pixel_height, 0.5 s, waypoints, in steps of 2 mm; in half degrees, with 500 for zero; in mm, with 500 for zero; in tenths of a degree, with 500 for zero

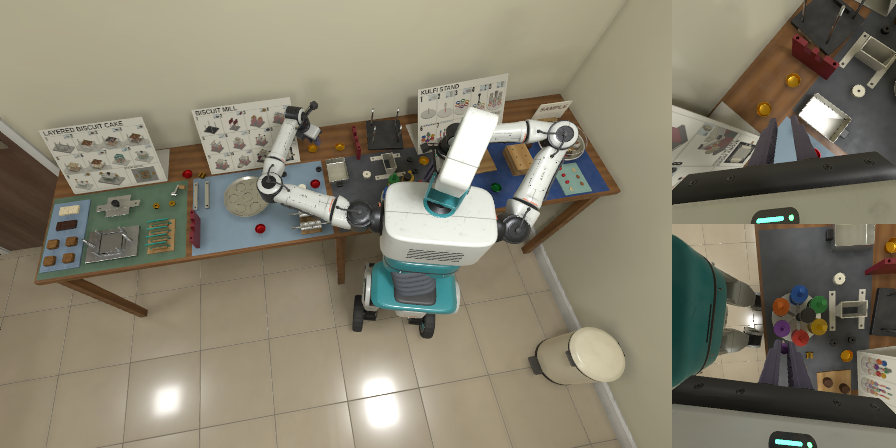R 333 1146 766, -15 99 1, 4 0 100, 12. L -113 1211 1015, 21 93 31, 83 0 -56, 26. Base. Camera 2175, -1 89 45, 100 2 0

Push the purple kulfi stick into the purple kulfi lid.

R419184500500497504488 L314140482500500500500 B500500500
